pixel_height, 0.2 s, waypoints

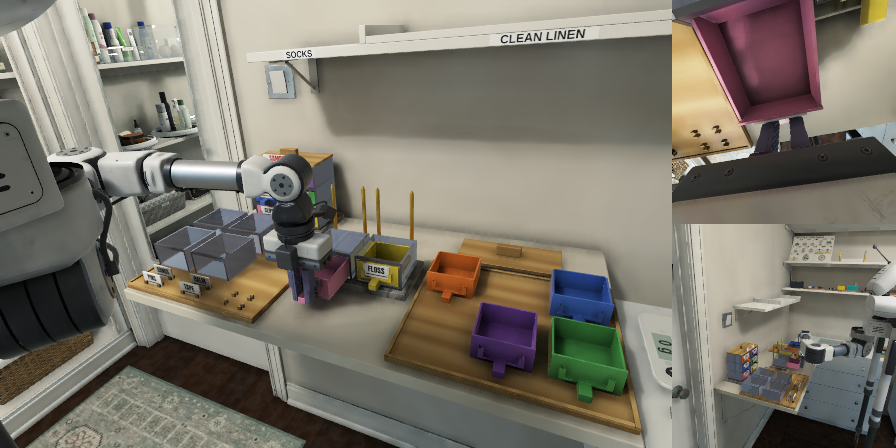R -91 414 601, -1 100 0, 90 0 -45, 15. Base. Camera 456, -3 42 91, 100 8 0

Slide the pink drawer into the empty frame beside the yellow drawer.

R311284042501500500485 B500500500
